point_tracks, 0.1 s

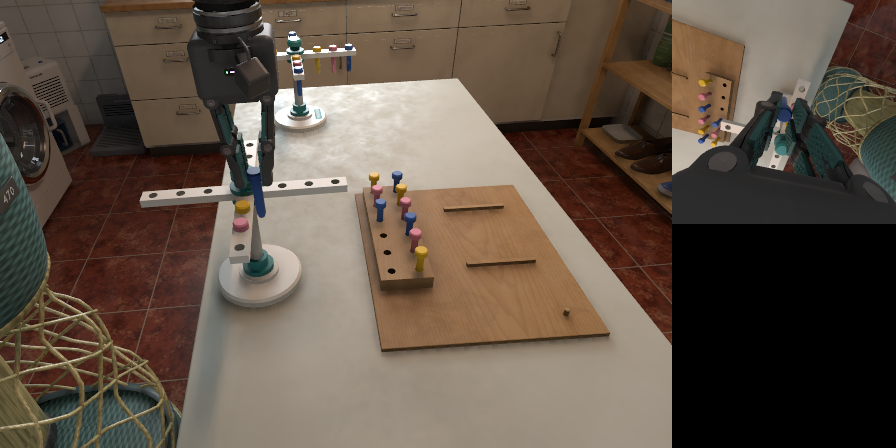R -96 -71 548, 4 79 62, -99 9 -5, 17. Base. Camera 573, -2 -79 -62
0: (234.5, 58.3, 0.474)
1: (267.9, 160.7, 0.549)
2: (235.9, 163.2, 0.547)
base: (0.000, 0.000, 0.000)

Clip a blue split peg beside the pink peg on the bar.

0: (213.8, 75.4, 0.469)
1: (242.2, 177.3, 0.543)
2: (224.5, 178.6, 0.542)
